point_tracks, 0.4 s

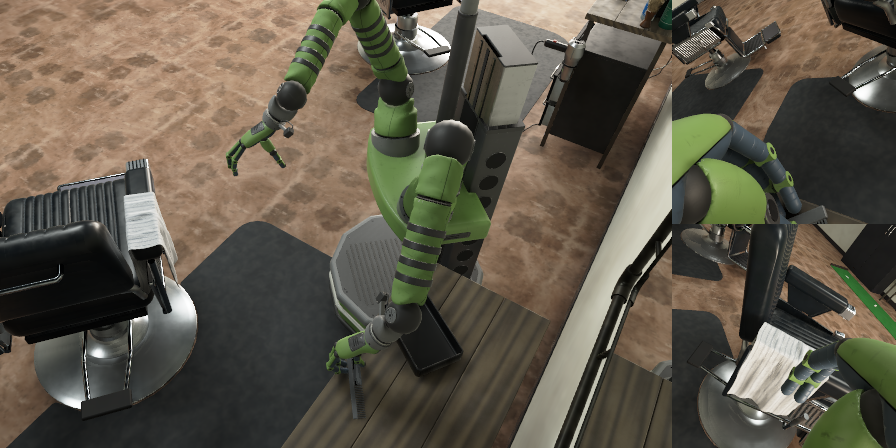R -223 -164 1556, -2 66 75, -98 13 -14, 118, tips 15 -28 141, 23 110 144, 6 110 144. L 43 342 1309, 4 62 78, 98 -18 9, 28, tips 15 -20 147, 23 -63 144, 6 -63 144. Camera 2048, 2 -66 -75
0: (254.3, 134.2, 1.466)
1: (282.0, 163.8, 1.566)
2: (234.3, 169.4, 1.547)
3: (0.015, -0.028, 0.141)
4: (0.023, 0.110, 0.144)
5: (0.006, 0.110, 0.144)
10: (351.8, 340.9, 1.216)
11: (362.3, 361.2, 1.311)
12: (343.2, 365.2, 1.307)
13: (0.015, -0.020, 0.147)
14: (0.023, -0.063, 0.144)
15: (0.006, -0.063, 0.144)

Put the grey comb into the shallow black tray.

0: (254.3, 134.3, 1.466)
1: (281.9, 163.8, 1.566)
2: (234.3, 169.5, 1.547)
10: (338.4, 340.2, 1.216)
11: (347.5, 357.0, 1.318)
12: (331.2, 366.4, 1.304)
13: (0.015, -0.021, 0.147)
15: (0.006, -0.062, 0.144)
